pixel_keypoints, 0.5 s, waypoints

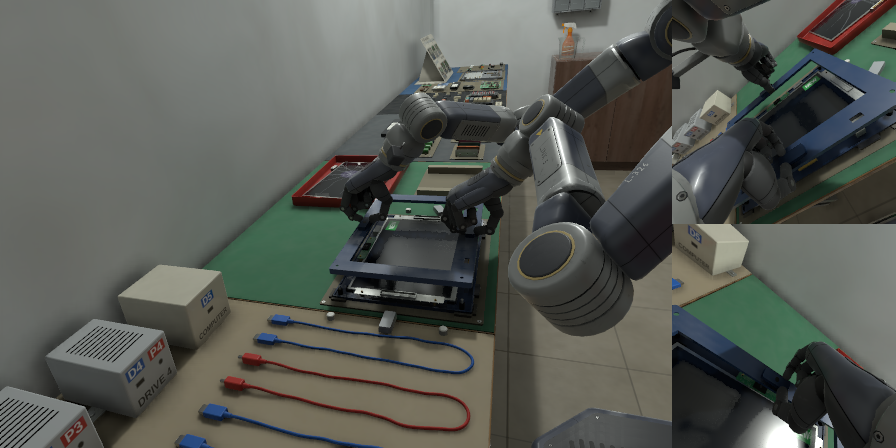R 62 -2 902, 10 90 42, -94 -6 34, 4, tips 18 33 107, 18 59 108, 6 45 63, -10 42 56, -22 42 51. L 241 23 806, 10 90 43, 94 6 -35, 4, tips 18 -33 107, 19 -59 108, 6 -45 63, -10 -42 56, -22 -41 51. Base. Camera 444, -10 -90 -42

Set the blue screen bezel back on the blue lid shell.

R526434511535515512527515509t502517491i504484490m500500500r500500500l501499501 L633447514636538514626538512t502484491i503516491m500500500r500500500l501501501 B501500500
